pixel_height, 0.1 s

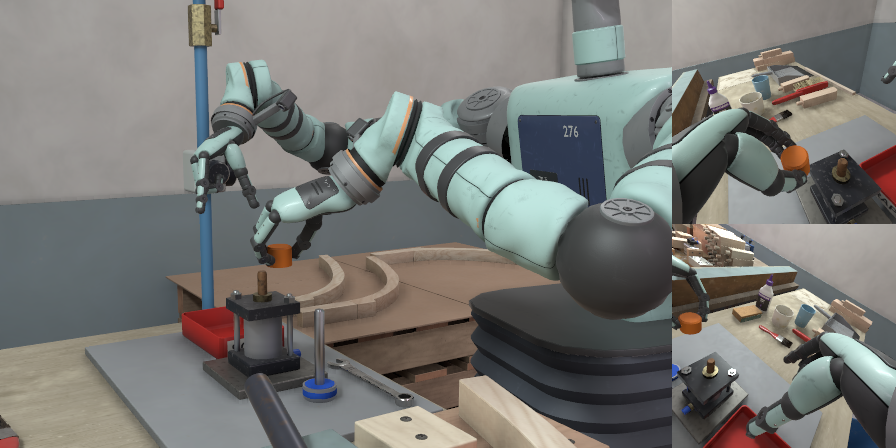R -148 124 1003, 25 93 -28, -73 -1 -68, 52, tips 13 -5 105, 13 83 106, 5 37 62. L -65 162 848, -30 82 49, 86 0 52, 22, tips 12 -20 104, 20 -56 106, 5 -54 105. Base. Camera 346, 0 15 99, 100 0 0

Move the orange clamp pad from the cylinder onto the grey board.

R227214208506488508493t500506501i500495501m500500500 L296266176500500500485t501489498i499508498m500504498 B500500500
